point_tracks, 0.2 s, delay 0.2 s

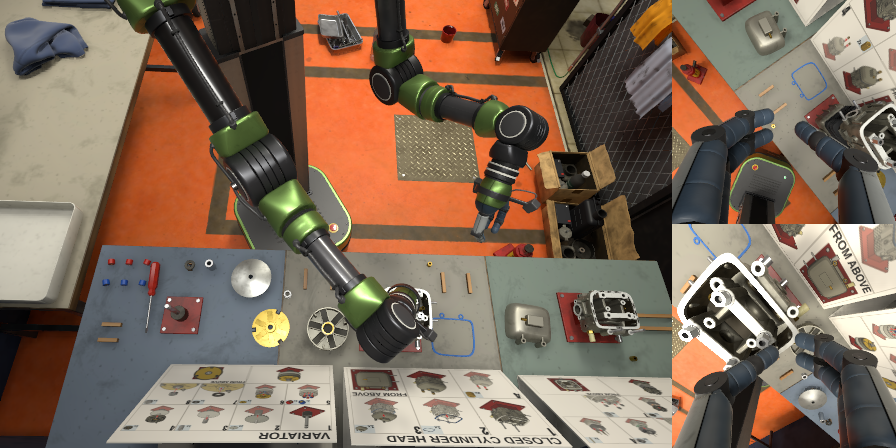R 110 202 821, -5 40 92, -59 73 -35, 16, tips 0 -14 144, 12 19 147, -12 19 147. L 332 16 848, 14 67 73, -67 61 -43, 21, tips 0 20 146, 12 -18 146, -12 -18 146. Base. Camera 1080, 4 -41 -91
0: (397.5, 306.1, 0.711)
1: (390.7, 310.4, 0.827)
2: (381.6, 324.1, 0.815)
3: (0.000, -0.014, 0.144)
4: (0.012, 0.019, 0.147)
5: (-0.012, 0.019, 0.147)
10: (493.5, 190.2, 0.761)
11: (480.4, 235.8, 0.840)
12: (489.6, 224.4, 0.857)
13: (0.000, 0.020, 0.146)
14: (0.012, -0.018, 0.146)
15: (-0.012, -0.018, 0.146)
base: (0.000, 0.000, 0.000)

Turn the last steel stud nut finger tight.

0: (405.6, 309.4, 0.707)
1: (400.3, 310.1, 0.827)
2: (386.6, 330.8, 0.808)
3: (0.000, -0.032, 0.148)
4: (0.012, 0.020, 0.147)
10: (493.8, 190.4, 0.762)
11: (480.6, 235.9, 0.840)
12: (489.8, 224.5, 0.857)
13: (0.000, 0.019, 0.145)
15: (-0.012, -0.018, 0.147)
